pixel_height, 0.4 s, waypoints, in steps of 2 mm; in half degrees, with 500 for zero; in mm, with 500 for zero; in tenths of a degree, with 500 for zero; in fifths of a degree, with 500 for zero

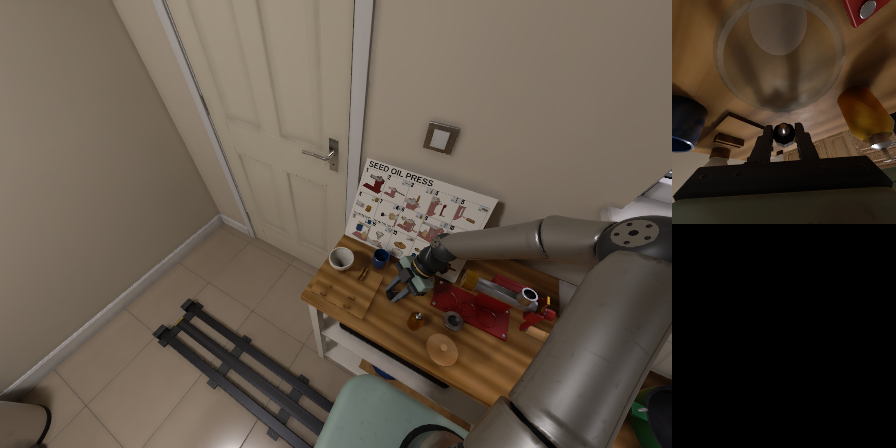R 177 732 348, -51 84 -19, 35 0 -94, 30. Base. Head 29 49. Camera 1588, 0 76 66, 100 0 0

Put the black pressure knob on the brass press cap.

R391295419499500502516 B500500500
